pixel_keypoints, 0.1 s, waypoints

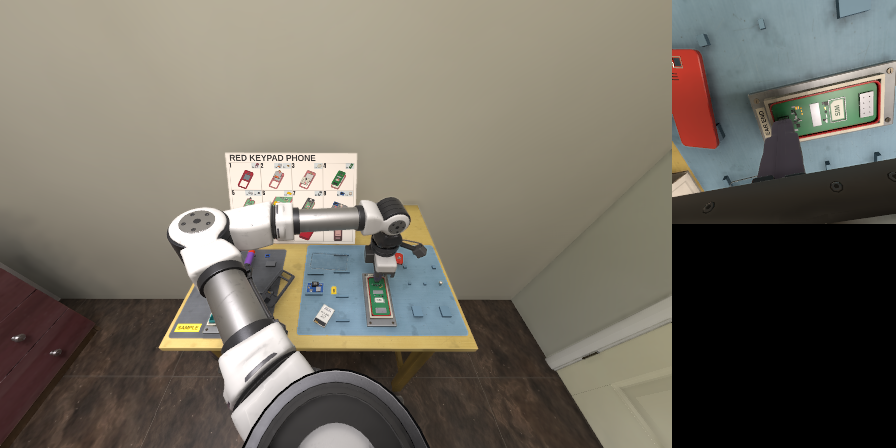R 118 147 637, 0 73 68, -1 68 -73, 0. Base. Head 0 43. Camera 585, 0 -73 -68

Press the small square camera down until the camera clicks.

R547534502540570506541582497 B499500500 E499500
